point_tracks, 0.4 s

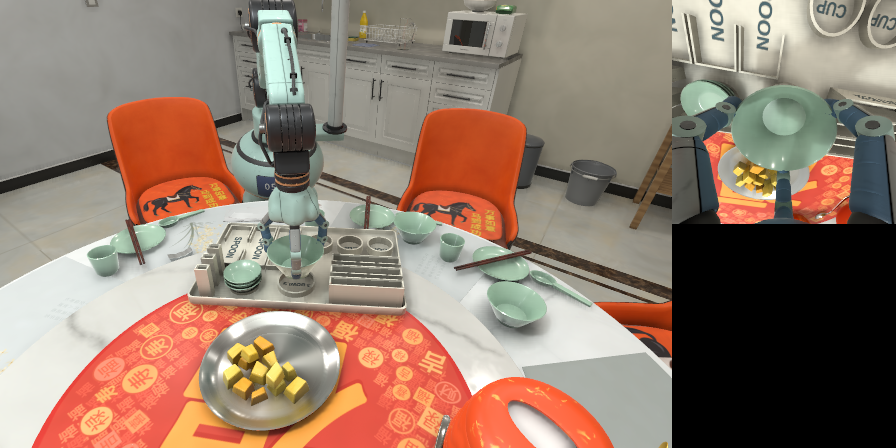R -78 59 732, -2 84 53, 92 22 -32, 94, tips 0 -60 147, 46 26 147, -46 26 147. Base. Camera 569, 2 -84 -54
0: (292.3, 199.2, 0.667)
1: (269.4, 246.2, 0.750)
2: (321.4, 260.8, 0.713)
3: (0.000, -0.060, 0.147)
4: (0.046, 0.026, 0.147)
5: (-0.046, 0.026, 0.147)
base: (0.000, 0.000, 0.000)

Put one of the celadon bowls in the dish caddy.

0: (291.8, 209.4, 0.679)
1: (272.7, 255.5, 0.759)
2: (316.9, 268.4, 0.727)
3: (0.000, -0.057, 0.147)
4: (0.041, 0.023, 0.147)
5: (-0.041, 0.024, 0.147)
